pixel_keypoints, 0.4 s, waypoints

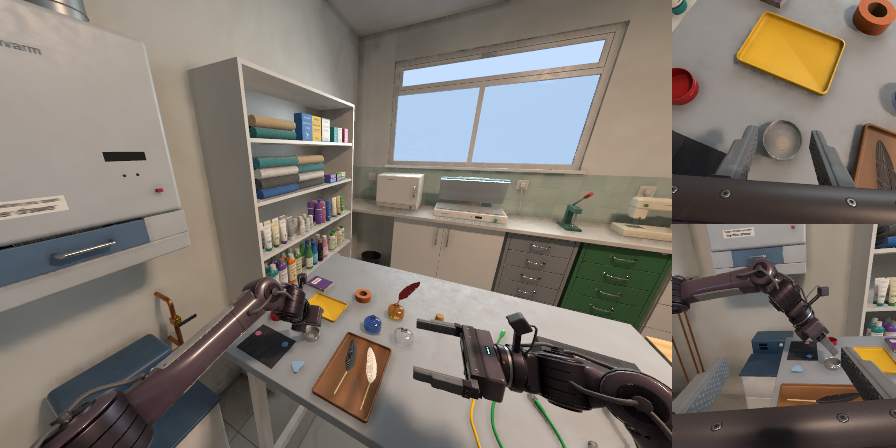R 166 237 434, -93 -5 37, 36 -31 88, 110. L -83 306 707, 13 56 82, 98 6 -20, 51. Camera 588, 0 -95 -32

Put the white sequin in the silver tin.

R657706500583726500585645500 L456616403490638407447629426
